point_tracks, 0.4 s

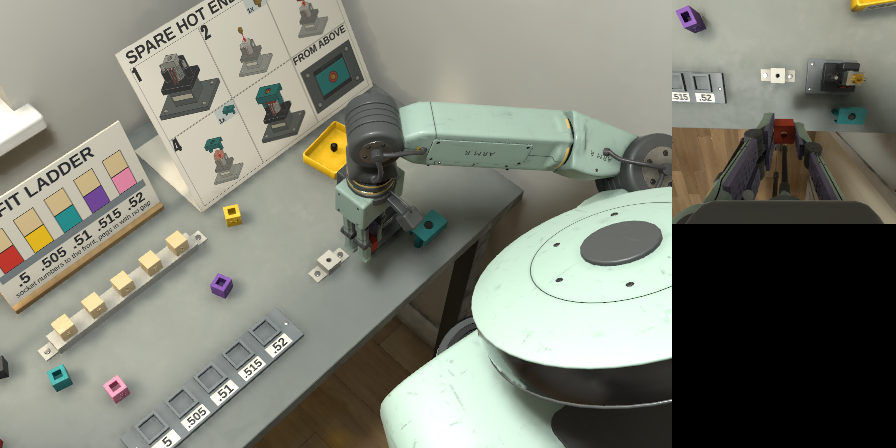R 45 22 1177, 0 55 83, 69 -60 40, 24. Base. Camera 1919, 0 -57 -82
0: (368.6, 189.9, 1.077)
1: (355.3, 247.1, 1.168)
2: (375.3, 228.9, 1.186)
base: (0.000, 0.000, 0.000)

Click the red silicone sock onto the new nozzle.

0: (380.3, 144.3, 1.104)
1: (366.6, 194.1, 1.206)
2: (385.0, 177.6, 1.219)
